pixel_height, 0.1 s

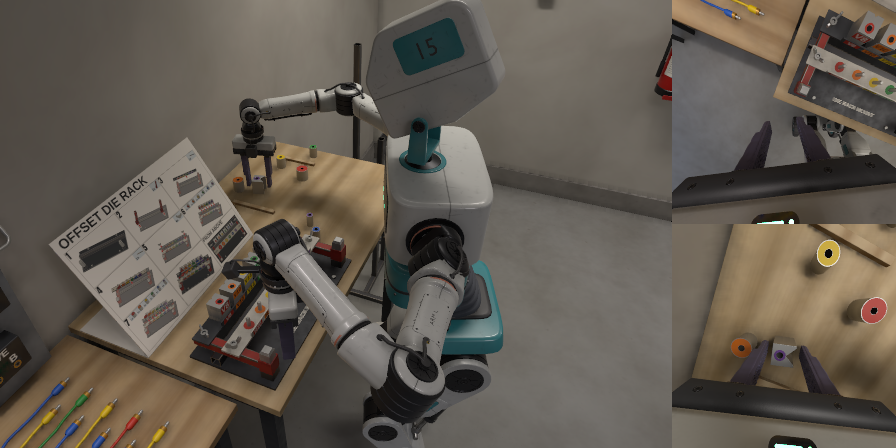R -266 970 1410, 0 100 1, 99 0 -13, 58. L -103 812 634, 0 100 0, -13 0 99, 47. Base. Camera 1004, -1 63 77, 100 1 0

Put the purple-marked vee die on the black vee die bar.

R259182030500500500500 L287340192 B500500500
